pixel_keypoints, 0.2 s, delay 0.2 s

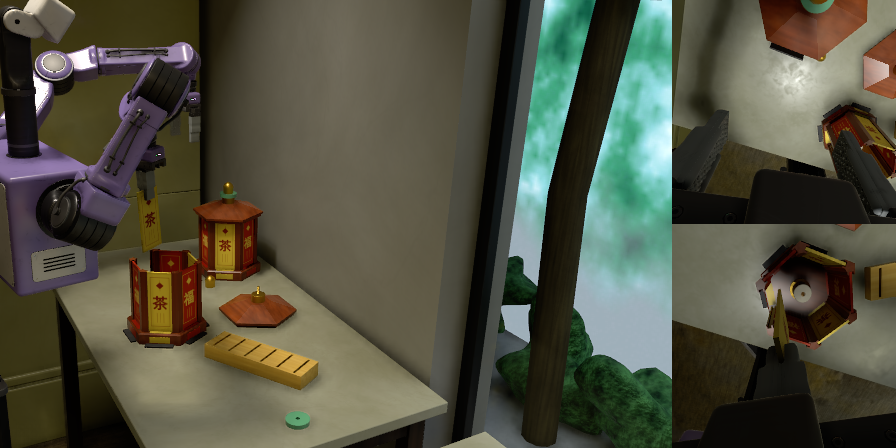R -460 -73 1764, -1 92 38, 88 19 -44, 3. L -429 -254 2054, -6 95 32, 66 28 -70, 94. Base. Camera 885, 5 -94 -32

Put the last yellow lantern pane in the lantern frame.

R298387509300456509305458511 L348302500 B500500500
